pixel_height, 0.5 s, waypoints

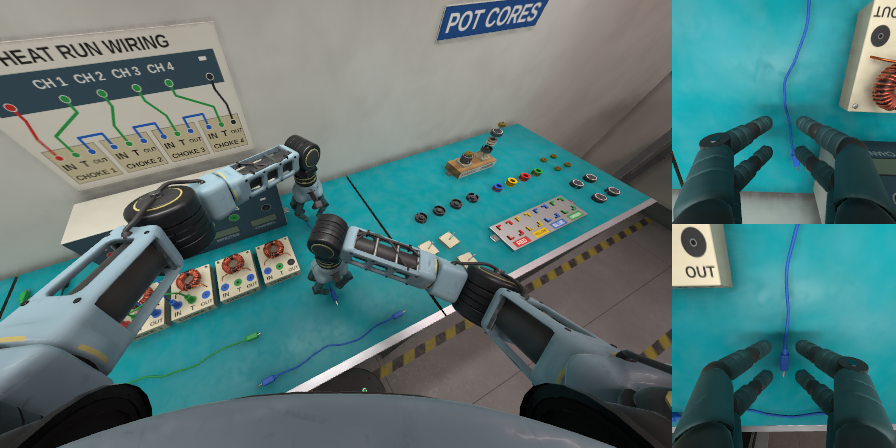R -15 578 240, 0 100 0, 92 0 40, 24, tips 19 -20 131, 19 20 131, -19 20 131, -19 -20 131. L -81 546 460, 0 100 0, -90 0 -44, 23, tips 19 20 131, 19 -20 131, -19 -20 131, -19 20 131. Base. Head 0 53. Camera 631, 0 80 60, 100 0 0

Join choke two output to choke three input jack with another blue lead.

R330285018500505500493t500505500i500495500m500495500r500505500 L310211085t500500500i500500500m500500500r500501500 B500500500 E500500
